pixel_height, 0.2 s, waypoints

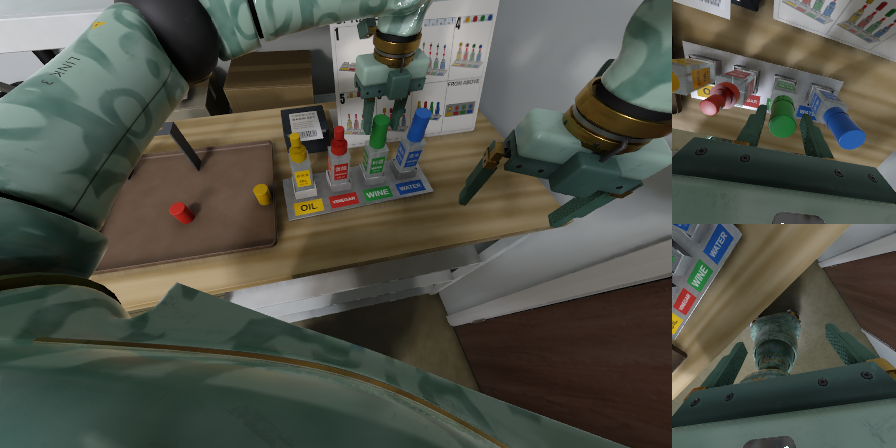R 244 257 178, 0 100 -1, 95 0 -31, 110. L 92 294 404, 1 100 -1, 97 -1 24, 47. Base. Head 18 60. Camera 458, 0 87 50, 100 0 0

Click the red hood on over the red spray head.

R511205201501500500500 L381117179501500501500 B500500500
